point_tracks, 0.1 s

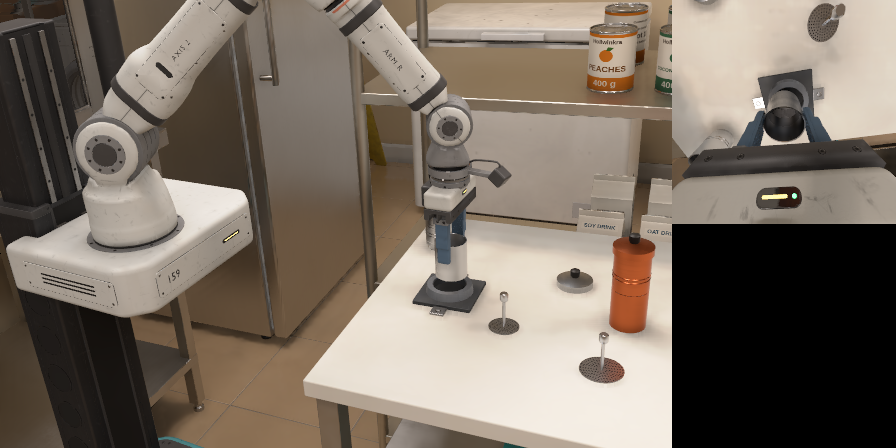R 194 41 1306, 8 90 43, -49 41 -77, 53. Camera 689, -8 -90 -42
0: (449.2, 181.6, 1.254)
1: (458.7, 238.4, 1.334)
2: (442.2, 257.2, 1.278)

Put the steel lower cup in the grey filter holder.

0: (447.7, 185.8, 1.253)
1: (455.7, 244.3, 1.326)
2: (442.5, 259.4, 1.282)
